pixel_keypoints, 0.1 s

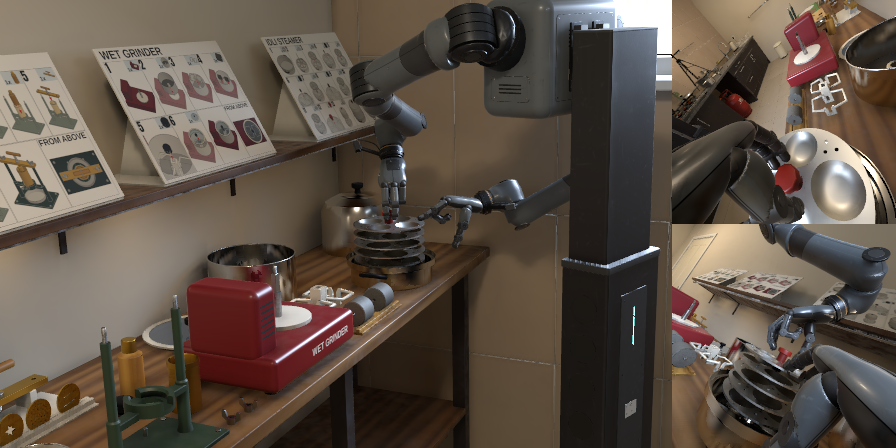R 268 17 2358, -59 81 -7, -79 -59 -16, 72, tips 17 -13 122, 29 108 123, 6 44 75, -13 40 67. L 136 -33 2317, 4 96 28, -4 -28 96, 47, tips 17 -15 124, 26 -78 124, 6 -78 124, -13 -40 66. Base. Camera 1473, -4 -97 -22

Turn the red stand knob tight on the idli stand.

R627453500613522500588495500t500501500i500498500m500500500r500500500 L550412500550475498553485502t500496500i500503500m500504500r500500500 B500500500
